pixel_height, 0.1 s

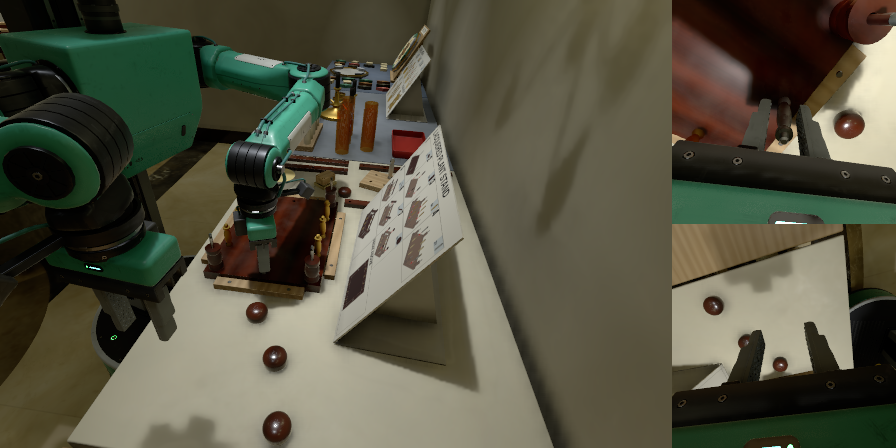R -199 326 246, 0 100 0, -98 0 21, 43. L -121 461 508, 0 100 0, 28 0 -96, 28. Base. Camera 514, 3 58 81, 100 -5 0

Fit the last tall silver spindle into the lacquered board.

R144322188 L261253068500500500500 B500500500
